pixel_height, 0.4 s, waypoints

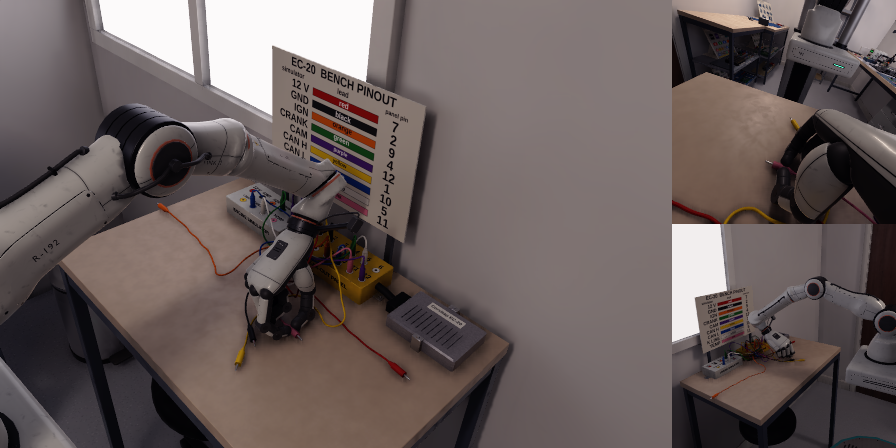R -38 781 757, 19 95 -25, -78 -1 -63, 0, tips 25 54 153, 26 78 156, 10 62 90, -14 59 81, -31 59 73. Base. Camera 778, 4 57 82, 100 -6 0

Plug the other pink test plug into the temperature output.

R289325013503502500500t502520489i503481489m500502498r500503497l500500499 B500500500
